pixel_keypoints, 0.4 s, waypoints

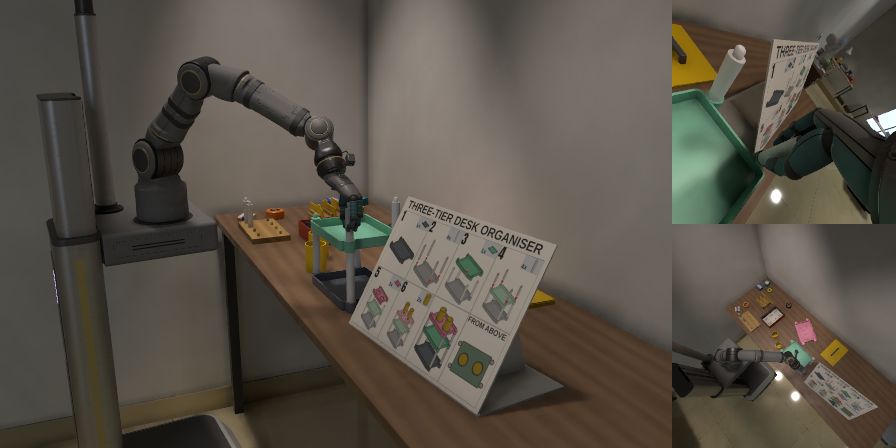R 30 2 1433, 1 97 26, 52 22 -82, 14, tips 13 22 104, 18 51 106, 3 48 105. Base. Camera 580, -2 -97 -26

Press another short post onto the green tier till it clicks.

R513362499507442504520448493t500494500i500511500m500514500
